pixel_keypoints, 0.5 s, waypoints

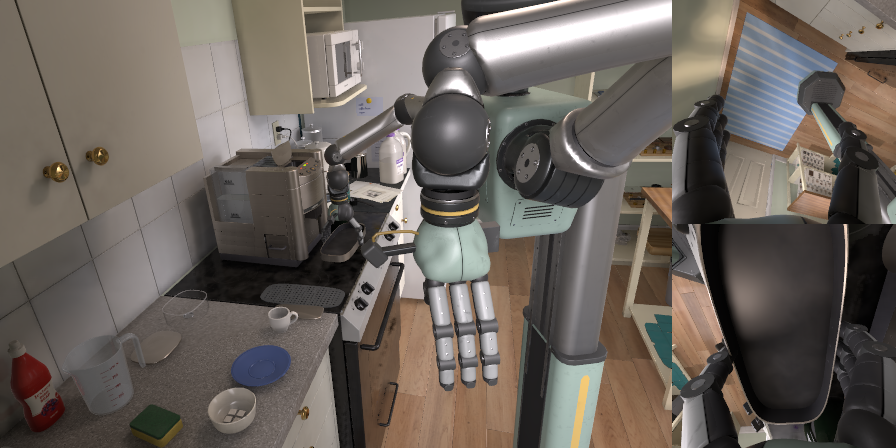R 26 56 1646, 9 91 40, -94 -5 34, 109, tips 0 -65 145, 23 62 147, 0 62 147, -23 62 147. L 133 125 542, 9 91 41, -7 -40 91, 126, tips 0 76 145, 23 -74 147, 0 -74 147, -23 -74 147. Base. Camera 790, -9 -91 -41

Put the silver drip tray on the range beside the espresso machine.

R503488517521534518492531515t500521503i500488502m500487502r500487502 L611521501594606500630719500 B500501500
